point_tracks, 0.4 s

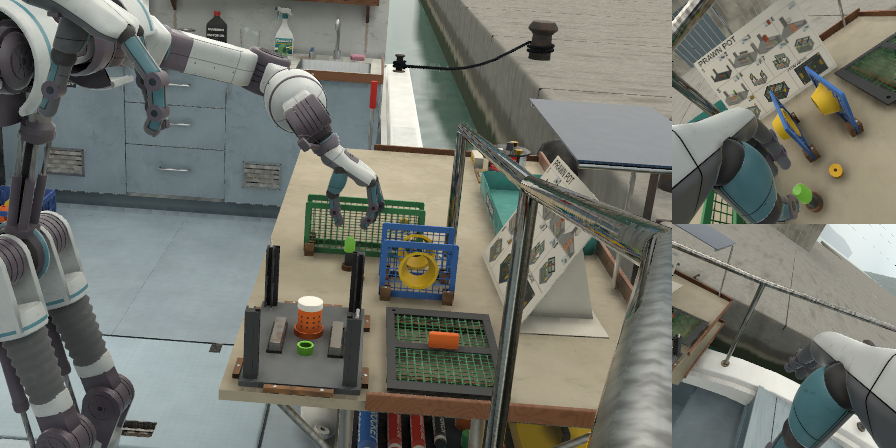R -279 -135 1058, -6 94 33, 97 14 -22, 119, tips 21 -14 152, 30 130 154, 6 130 155. L 37 -11 2013, -7 94 33, -100 -8 2, 36, tips 21 -30 153, 30 -86 155, 5 -86 154. Base. Camera 1659, 6 -94 -33
0: (98.4, 6.4, 1.019)
1: (48.9, 103.1, 1.074)
2: (154.9, 115.9, 1.043)
3: (0.021, -0.014, 0.152)
4: (0.030, 0.130, 0.154)
5: (0.006, 0.130, 0.155)
10: (355.3, 167.3, 1.973)
11: (338.9, 217.3, 2.013)
12: (363.6, 219.3, 2.012)
13: (0.021, -0.030, 0.153)
14: (0.030, -0.086, 0.155)
15: (0.005, -0.086, 0.154)
base: (0.000, 0.000, 0.000)

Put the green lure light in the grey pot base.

0: (98.1, 6.6, 1.019)
1: (48.6, 103.3, 1.073)
2: (154.6, 116.2, 1.043)
10: (354.2, 172.4, 1.974)
11: (337.9, 222.2, 2.014)
12: (362.7, 224.2, 2.013)
15: (0.005, -0.087, 0.154)
